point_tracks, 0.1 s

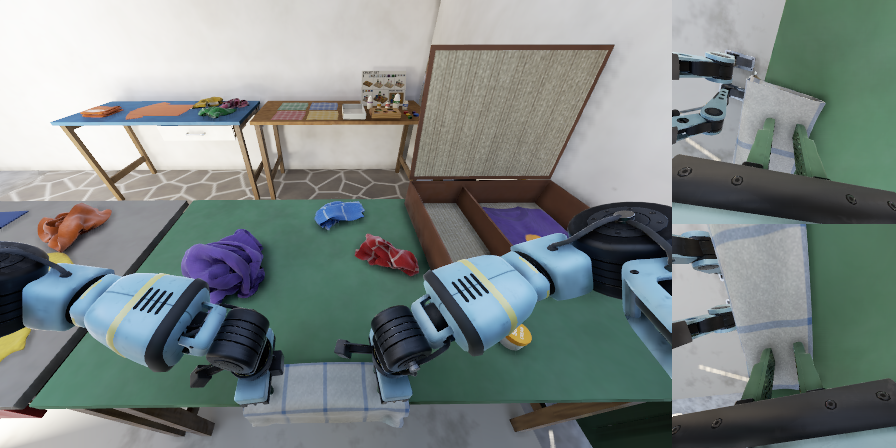R 95 329 477, -1 76 66, -10 -65 75, 24. L -143 331 475, 1 75 66, -10 -65 75, 24. Base. Head 0 41. Camera 1376, 0 -75 -66
0: (389.0, 357.0, 0.399)
1: (382.2, 390.1, 0.461)
2: (377.1, 365.7, 0.494)
10: (253.6, 359.4, 0.396)
11: (268.8, 367.8, 0.491)
12: (266.2, 392.0, 0.458)
base: (0.000, 0.000, 0.000)
head: (-0.001, 0.722)

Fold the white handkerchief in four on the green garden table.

0: (389.0, 357.0, 0.400)
1: (382.4, 390.2, 0.461)
2: (377.3, 365.9, 0.495)
10: (253.6, 359.4, 0.397)
11: (268.8, 368.0, 0.492)
12: (266.2, 392.2, 0.459)
head: (-0.001, 0.724)
